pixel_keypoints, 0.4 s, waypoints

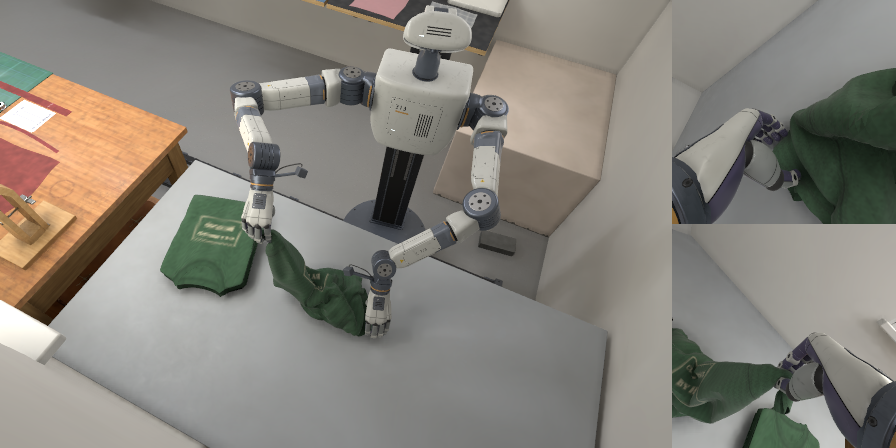R -191 35 1145, -5 68 73, -9 72 -69, 1, tips 14 35 125, 21 51 126, 3 52 126, -13 48 122, -28 49 109. L 109 311 1331, -4 54 84, 9 -84 54, 56, tips 15 -11 124, 21 -82 125, 4 -82 125, -12 -83 122, -28 -85 109. Base. Camera 1299, 4 -54 -84

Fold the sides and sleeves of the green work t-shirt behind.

R427471500431515498429520503t507544476i497475487m502486493r500499500l500500500 L537623503533629500532658505t500495500i500507500m500507500r500507500l500509500 B500500500
